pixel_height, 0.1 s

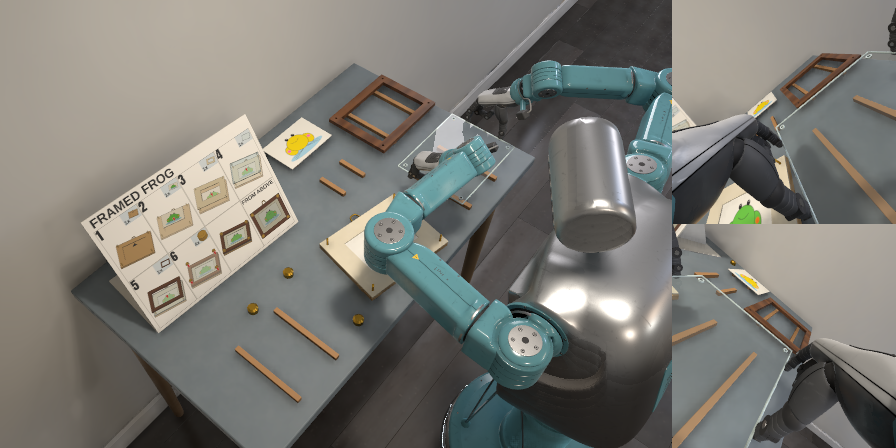R 373 1146 1165, -5 100 -5, -77 -1 64, 57, tips 15 -2 125, 16 96 125, 6 44 74. L 212 1146 974, 4 100 7, 78 1 -63, 58, tips 11 2 124, 14 -97 126, 6 -44 73. Base. Camera 1234, -1 80 60, 100 1 0

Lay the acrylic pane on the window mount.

R483127089500500500501t505500499i502500499m500500500 L428183089501500500501t505500500i502500500m500500501 B500500500
